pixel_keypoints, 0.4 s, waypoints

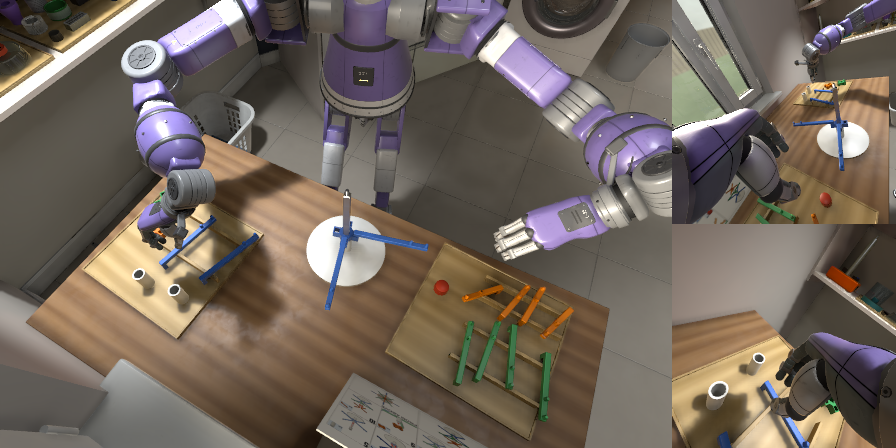R -381 44 878, -2 58 82, -99 -11 6, 24, tips 15 27 124, 24 67 125, 7 66 125, -10 40 66. L 317 21 680, -17 33 93, 94 -24 25, 45, tips 15 -17 124, 21 -77 125, 4 -77 125, -12 -78 122. Base. Camera 918, -1 -51 -86

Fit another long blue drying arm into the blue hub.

R313485552336535542324521554t500500500m501499500r500501499 L726480500693510501661524499t500500500i500500500m500500500r500500500 B500500500
